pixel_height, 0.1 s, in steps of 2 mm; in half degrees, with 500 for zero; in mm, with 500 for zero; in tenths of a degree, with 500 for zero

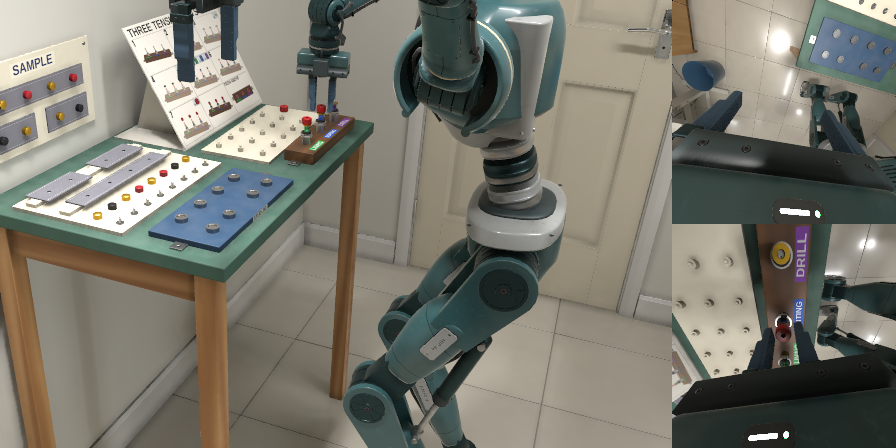R -5 518 1597, 0 100 0, 99 0 -15, 28. L -155 261 969, 0 100 0, 32 0 95, 110. Base. Camera 1466, 2 45 89, 100 -5 0

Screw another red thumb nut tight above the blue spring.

R321105474500443500500 L208060603 B500500500
